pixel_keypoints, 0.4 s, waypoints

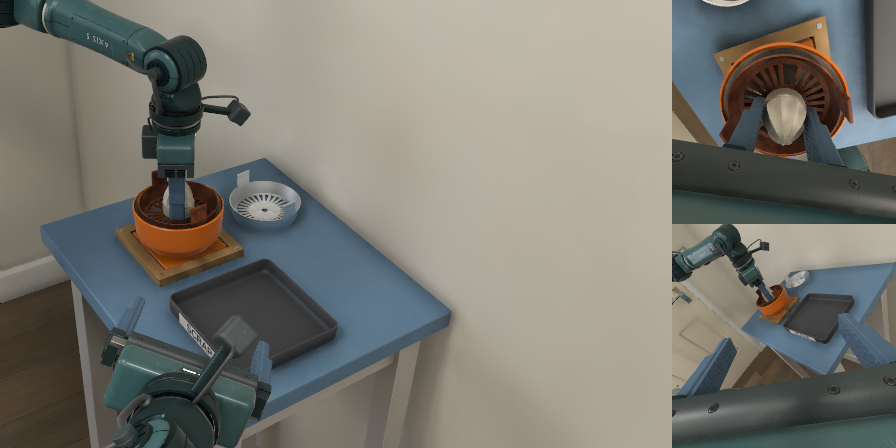R -126 101 764, -2 -34 94, 92 36 16, 110. L -223 -32 1176, -10 81 57, 13 58 -80, 41. Base. Camera 755, 9 -81 -58

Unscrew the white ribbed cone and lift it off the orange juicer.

R342770500 L342352500356473513328454488 B500500500
